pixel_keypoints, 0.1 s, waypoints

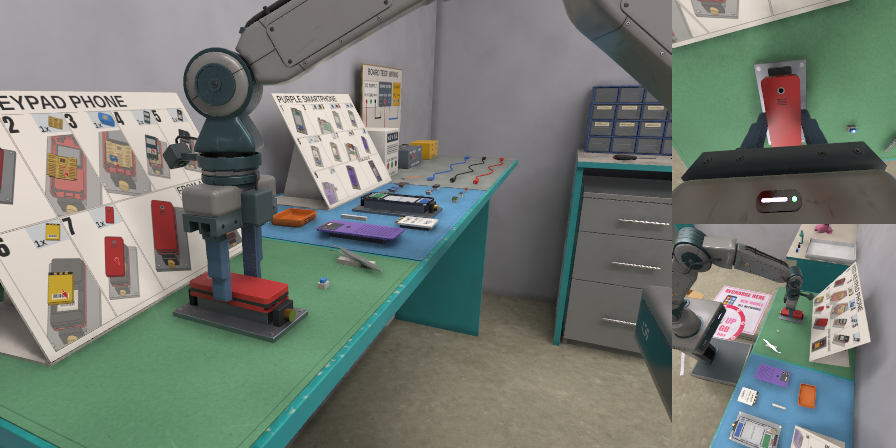R -117 68 544, 0 96 27, 45 -24 86, 46. Camera 255, -1 -96 -27

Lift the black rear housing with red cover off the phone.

R395433499386594506415570491
